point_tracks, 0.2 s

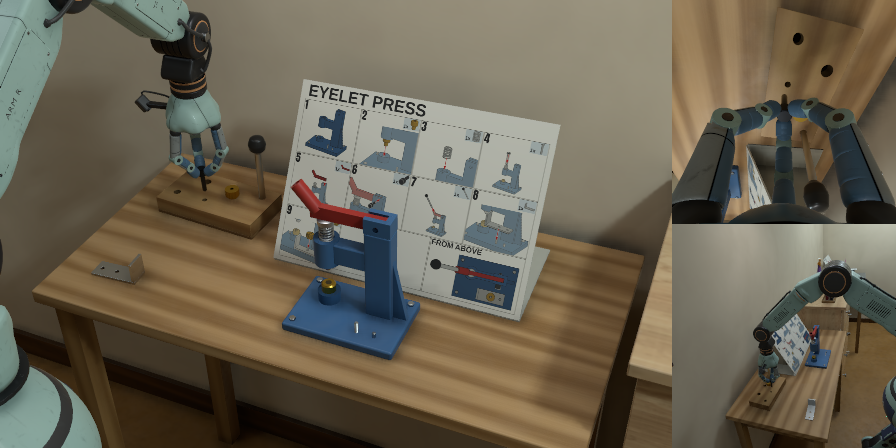R -233 -98 1618, 4 80 60, 73 -43 53, 10, tips 0 -13 146, 12 7 146, -11 6 146. Base. Camera 1748, -4 -81 -59
0: (190.7, 105.5, 1.546)
1: (192.8, 169.8, 1.610)
2: (206.8, 162.8, 1.626)
3: (0.000, -0.013, 0.146)
4: (0.012, 0.007, 0.146)
5: (-0.011, 0.006, 0.146)
base: (0.000, 0.000, 0.000)

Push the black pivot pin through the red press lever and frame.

0: (195.1, 101.4, 1.494)
1: (200.0, 163.9, 1.568)
2: (210.2, 159.2, 1.577)
3: (0.000, 0.002, 0.139)
4: (-0.007, -0.004, 0.134)
5: (0.007, -0.004, 0.134)
